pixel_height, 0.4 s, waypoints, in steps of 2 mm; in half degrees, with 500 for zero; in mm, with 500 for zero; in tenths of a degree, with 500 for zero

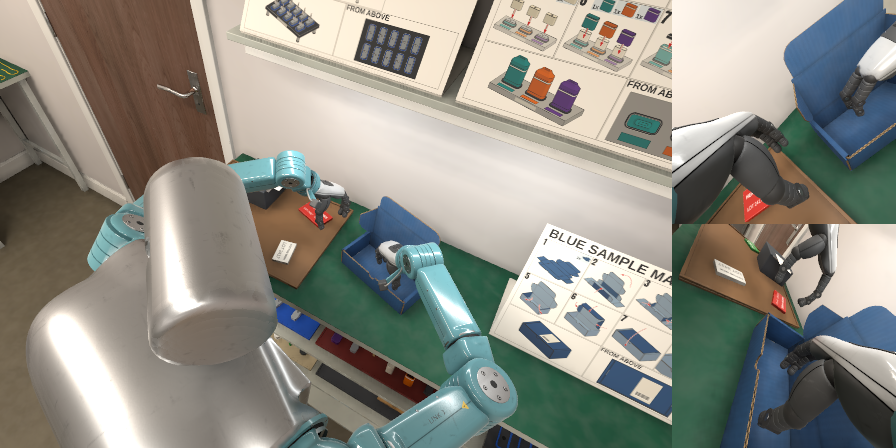R 163 865 601, 6 100 4, -32 -2 95, 68, tips 15 5 124, 22 89 126, 4 89 125. L 18 810 733, 6 99 -14, -74 -5 -67, 62, tips 15 -8 124, 21 -86 125, 4 -85 125. Base. Camera 1741, 3 75 66, 100 -3 0

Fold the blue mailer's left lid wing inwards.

R386279419501501500501t500500500i500500500m500500500 L332218465501500500501t500500500i500500500m500500500 B500500500
